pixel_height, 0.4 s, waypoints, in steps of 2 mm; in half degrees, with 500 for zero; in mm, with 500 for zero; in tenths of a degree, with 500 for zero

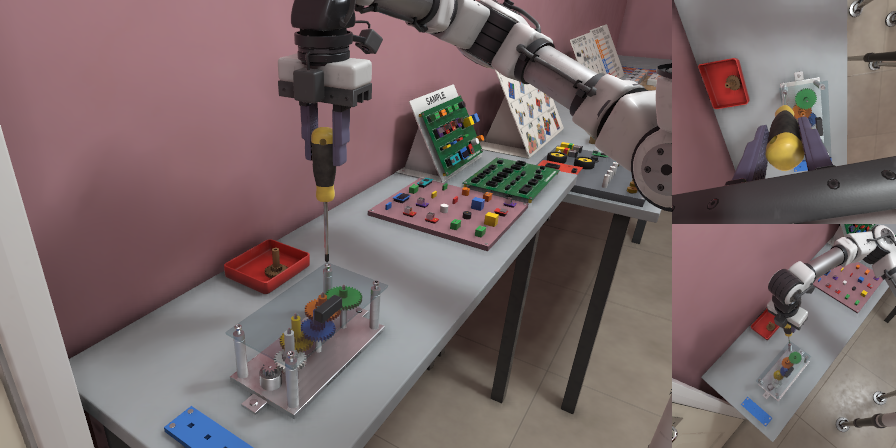R -13 217 652, 1 100 2, 85 0 -52, 33. Base. Camera 1275, 0 44 90, 100 -1 0

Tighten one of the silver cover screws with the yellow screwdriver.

R326151529499387500491
